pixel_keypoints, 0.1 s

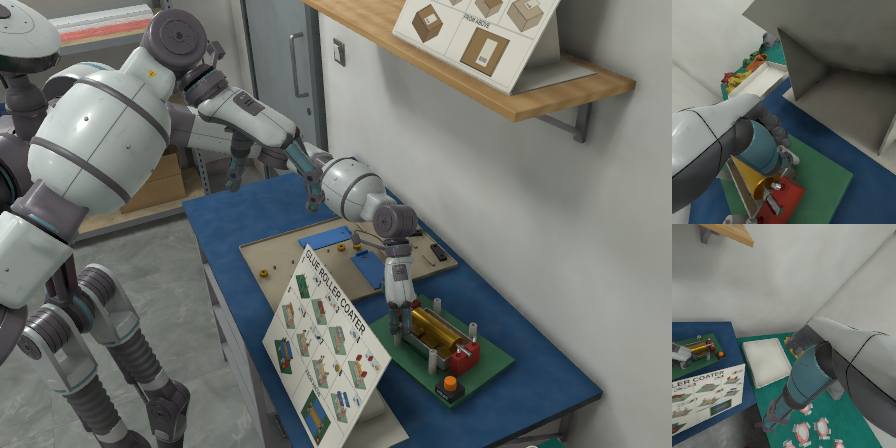R -97 -54 939, 6 83 56, 92 17 -34, 119, tips 21 -14 152, 30 130 154, 6 130 155. L 147 244 1482, 5 85 53, -12 -52 84, 8, tips 21 -43 153, 30 -71 155, 6 -72 154. Base. Camera 1118, -6 -83 -56

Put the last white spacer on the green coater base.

R427340500 L559589500558644498560652503t500500500i500500500m500499500 B500500500
